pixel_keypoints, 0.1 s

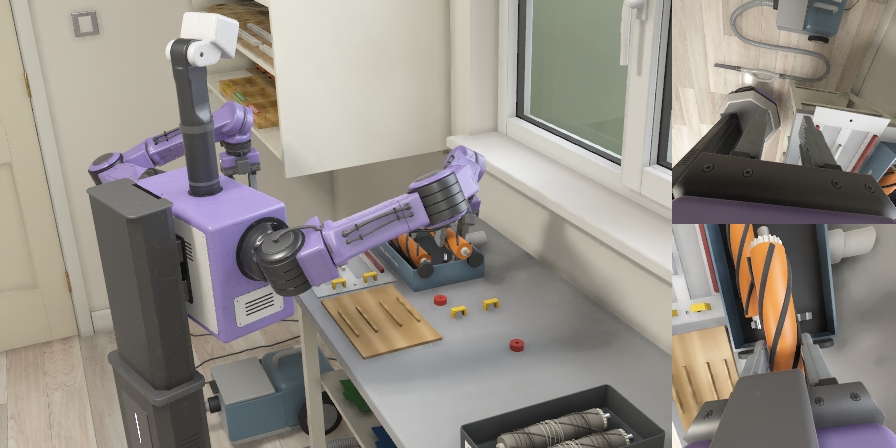R 265 31 2014, -6 74 67, 94 -18 29, 44. L -237 -69 2232, 6 92 40, 95 -18 27, 42. Base. Camera 964, -6 -92 -40

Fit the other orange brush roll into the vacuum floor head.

R629452514612513515631507513 L403393500419456500396462500 B500500500
